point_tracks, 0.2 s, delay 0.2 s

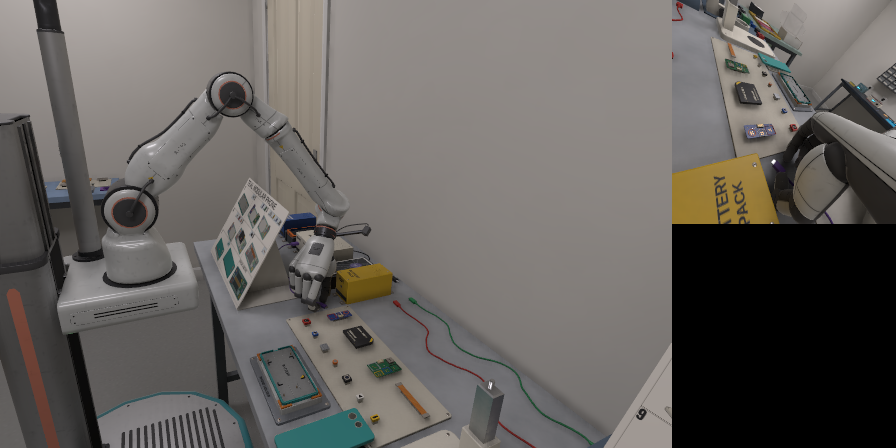R -48 232 1106, -4 95 30, -36 27 -89, 9, tips 24 45 155, 25 89 156, 9 62 106, -14 57 94, -31 55 84. Base. Camera 590, 4 -94 -33
0: (318.9, 266.3, 1.070)
1: (319.9, 303.5, 1.119)
2: (315.7, 308.2, 1.093)
3: (0.024, 0.045, 0.155)
4: (0.025, 0.089, 0.156)
5: (0.009, 0.062, 0.106)
6: (-0.014, 0.057, 0.094)
7: (-0.031, 0.055, 0.084)
base: (0.000, 0.000, 0.000)

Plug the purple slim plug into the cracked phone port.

0: (316.3, 267.2, 1.066)
1: (317.2, 304.5, 1.115)
2: (311.6, 308.8, 1.090)
3: (0.024, 0.045, 0.154)
7: (-0.030, 0.055, 0.084)
